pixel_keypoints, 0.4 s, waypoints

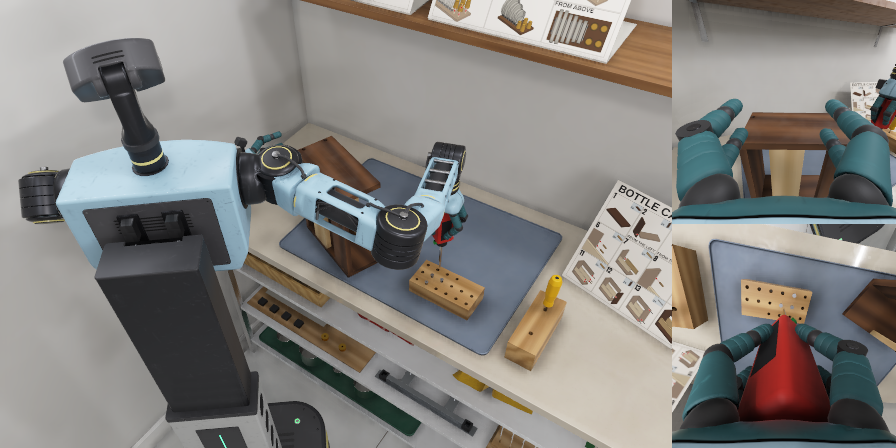R 263 10 1427, 8 70 71, -88 -28 37, 20, tips 19 -18 129, 19 19 130, -19 17 130, -19 -16 130. L -126 -186 1479, 86 -41 32, 51 58 -64, 86, tips 19 51 131, 19 -51 131, -19 -51 132, -19 51 131. Base. Camera 1291, -8 -70 -71

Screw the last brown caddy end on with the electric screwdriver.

R609451500611507502601502498t498530484i502453460m503456465r503542469 L409416500462407498441374501t500500500i500500500m500500500r500500500 B500499499
